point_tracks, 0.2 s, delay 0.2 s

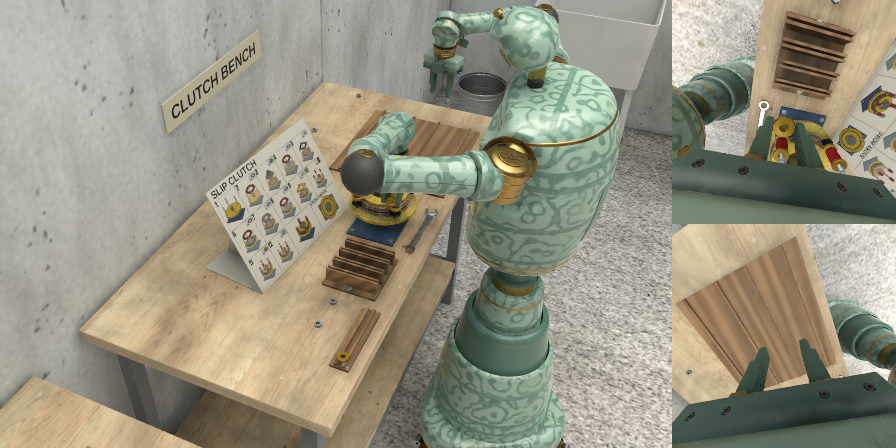R 323 -411 2175, 1 77 63, 81 37 -46, 43. L 142 -63 1804, 0 78 63, -91 -26 32, 29. Base. Camera 1273, -1 -78 -63
0: (443.2, 53.8, 2.099)
1: (430.8, 87.0, 2.189)
2: (448.6, 92.7, 2.160)
10: (392.8, 159.3, 1.729)
11: (381.6, 196.1, 1.812)
12: (399.3, 200.8, 1.796)
base: (0.000, 0.000, 0.000)

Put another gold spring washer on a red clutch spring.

0: (443.2, 53.8, 2.099)
1: (430.8, 87.0, 2.189)
2: (448.7, 92.6, 2.161)
10: (405.1, 136.8, 1.797)
11: (395.8, 173.4, 1.879)
12: (409.5, 176.9, 1.867)
